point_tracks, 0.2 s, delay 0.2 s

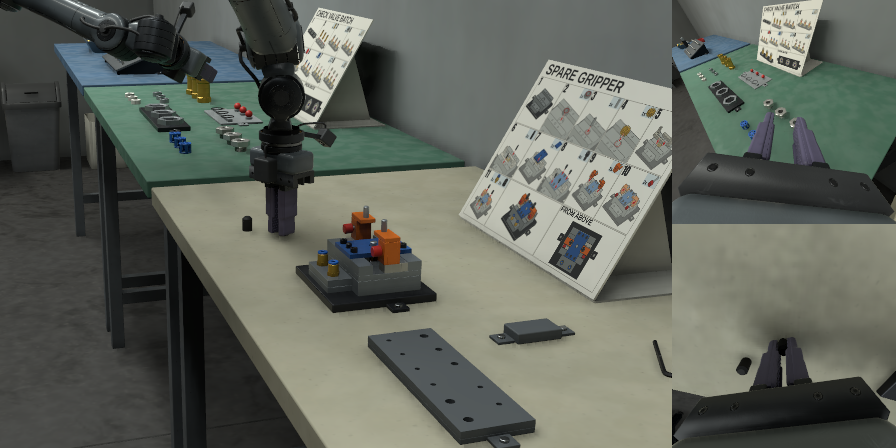R -86 2 1540, -2 96 28, 76 20 -62, 12. L -271 -311 1982, 30 12 95, 84 44 -32, 29. Base. Camera 455, 2 -96 -28
0: (280.5, 150.0, 1.506)
1: (273.1, 222.4, 1.550)
2: (287.9, 226.4, 1.530)
10: (175.4, 53.1, 1.868)
11: (211.6, 74.8, 1.974)
12: (192.5, 65.5, 1.989)
base: (0.000, 0.000, 0.000)

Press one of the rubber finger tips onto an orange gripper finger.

0: (282.6, 129.9, 1.490)
1: (277.9, 204.3, 1.530)
2: (287.2, 206.7, 1.518)
